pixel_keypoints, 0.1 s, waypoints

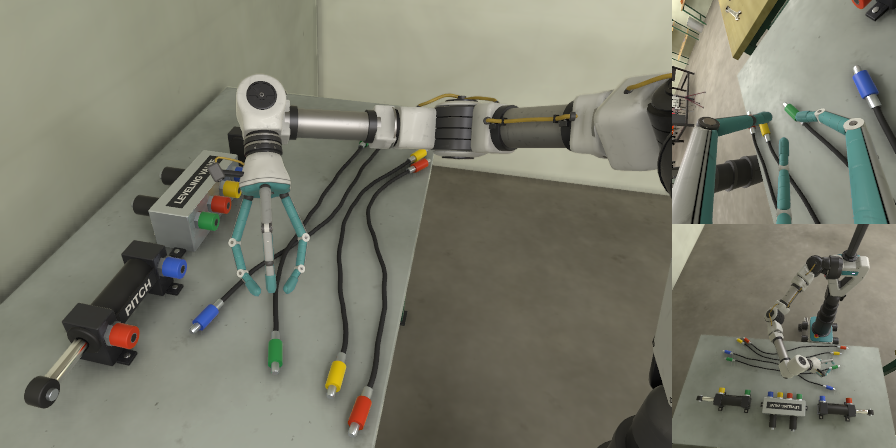R -96 93 779, 8 98 -19, -9 19 98, 39, tips 0 -26 199, 22 13 200, -23 13 200. Base. Camera 644, 0 -79 -61

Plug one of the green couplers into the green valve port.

R434491532437601528440606531t500500500i501501500m499501500 B500500500
